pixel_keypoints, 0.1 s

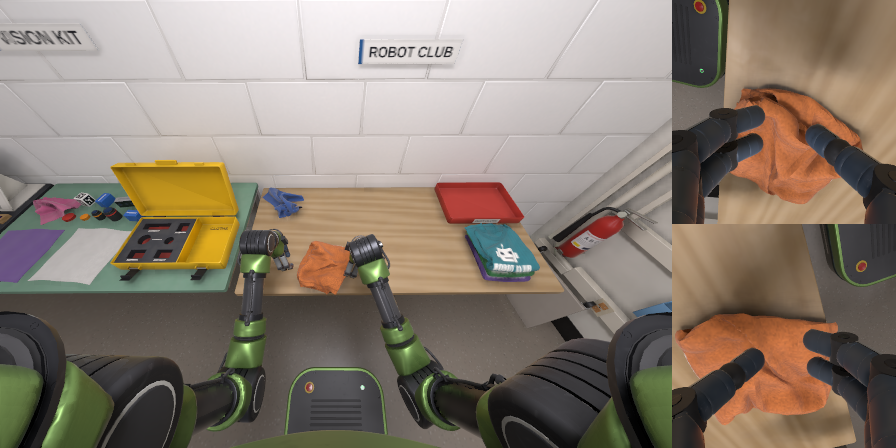R 54 154 811, -18 60 78, -25 74 -63, 29, tips 0 -23 145, 12 22 147, -12 24 147. L -179 133 828, 20 60 77, -16 -76 63, 30, tips 0 25 145, 12 -22 146, -12 -23 146. Base. Head 0 52. Camera 856, 0 -61 -79

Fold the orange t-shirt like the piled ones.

R514536514507554508504568516t500503500i500497500m500495500 L447526514460545508459558517t500495500i500503500m500503500 B500500500 E500500
